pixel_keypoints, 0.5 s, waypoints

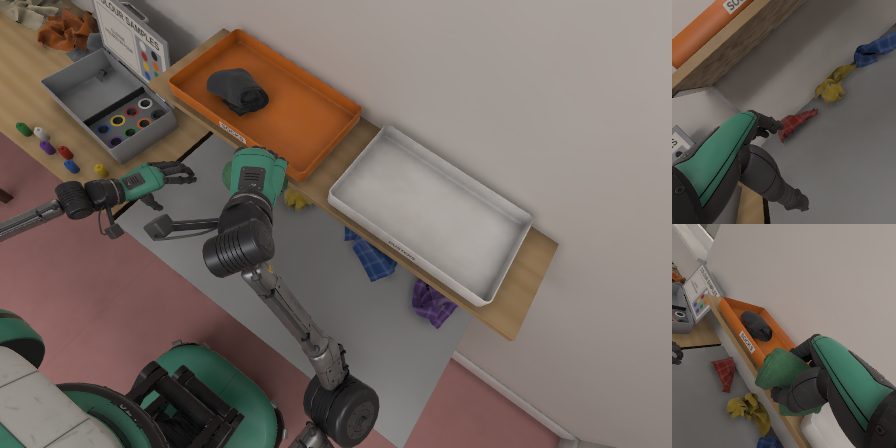R -138 -76 610, -9 0 100, 6 -100 0, 16, tips 15 28 125, 21 59 126, 4 60 125, -13 55 122, -27 56 109. L -412 -81 924, 22 13 97, -75 66 8, 96, tips 15 12 123, 21 -104 125, 4 -107 125, -13 -107 122, -28 -104 102. Base. Camera 978, 11 -39 -91

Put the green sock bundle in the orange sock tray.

R443281612450331591452315592t501504499i500498500m500499500r500498499l500500500 L305434500t500500500i500499499m500501500r500501500l500500501 B500500500
